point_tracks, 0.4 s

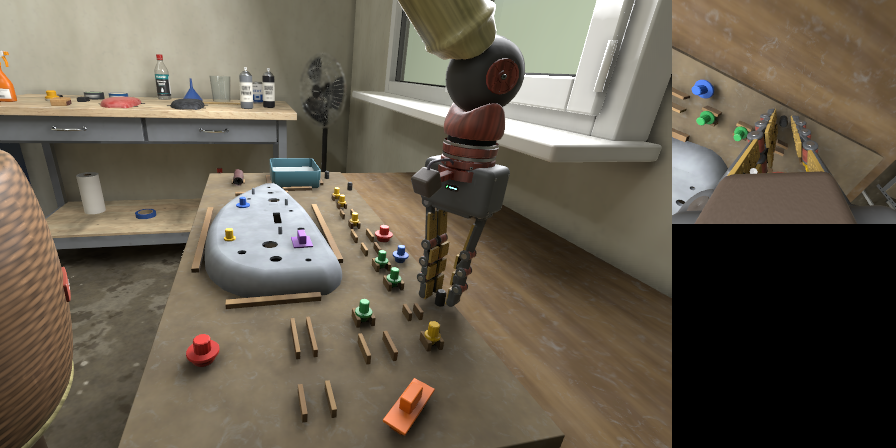R 152 88 525, -5 92 39, 68 32 -66, 23. Base. Camera 326, 5 -92 -39
0: (457.6, 205.6, 0.478)
1: (429.4, 278.9, 0.539)
2: (455.8, 291.9, 0.511)
base: (0.000, 0.000, 0.000)

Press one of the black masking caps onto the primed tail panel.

0: (456.5, 208.0, 0.480)
1: (435.6, 284.1, 0.533)
2: (447.8, 290.2, 0.520)
